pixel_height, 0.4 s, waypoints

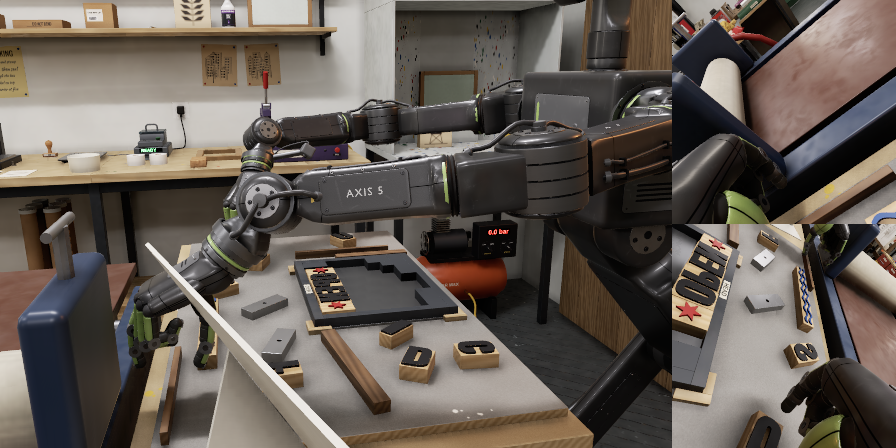R -162 323 1082, 0 100 0, -21 0 -98, 34, tips 15 13 124, 15 80 125, 6 44 74, -10 40 66, -21 39 60. L -202 324 617, -12 99 -2, 98 12 19, 34, tips 15 -13 124, 15 -81 126, 6 -43 74, -10 -40 66, -21 -39 59. Base. Camera 386, 0 26 97, 100 2 0

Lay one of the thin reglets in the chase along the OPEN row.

R255242063500500500499t501500500i500500500m500500499l500500500 L170356062500500500487t500488500i500512500m500500500r500500500l500500500 B500500500
